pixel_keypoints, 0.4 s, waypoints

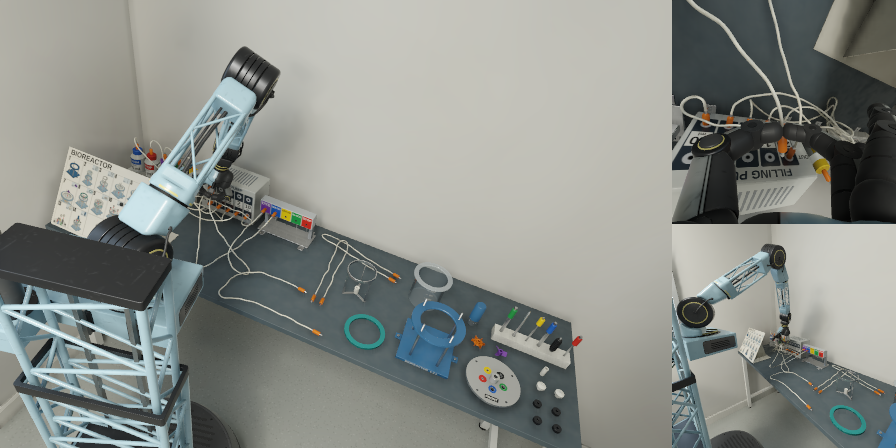R -486 -104 1699, -41 58 70, -90 -36 -22, 0, tips 0 -13 158, 30 112 167, 0 8 160, -30 111 167. Base. Camera 2015, 17 -76 -62

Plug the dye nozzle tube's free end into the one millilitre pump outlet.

R385432534380462533376458534t500512493i500498501m500483489r500498502 B500500500
